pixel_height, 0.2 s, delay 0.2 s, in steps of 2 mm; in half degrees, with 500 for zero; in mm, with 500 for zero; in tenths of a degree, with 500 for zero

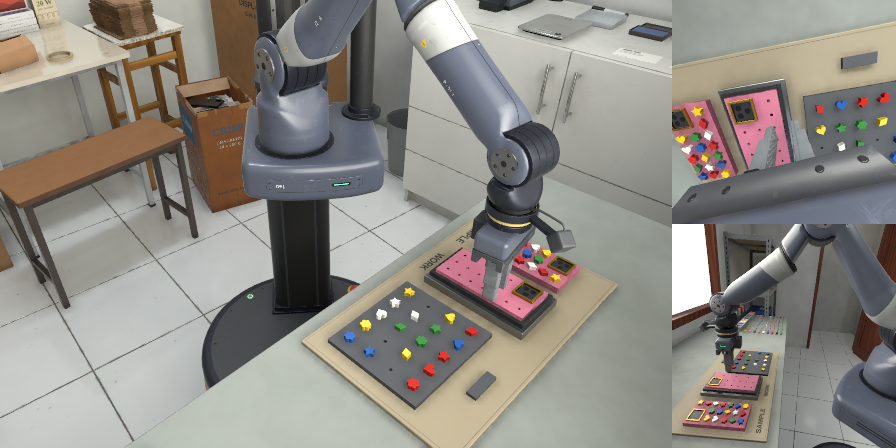R 236 580 634, 0 100 0, -62 0 -78, 22. Base. Camera 1470, 0 59 81, 100 1 0

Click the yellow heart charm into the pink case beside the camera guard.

R453303435500481500500 B500500500
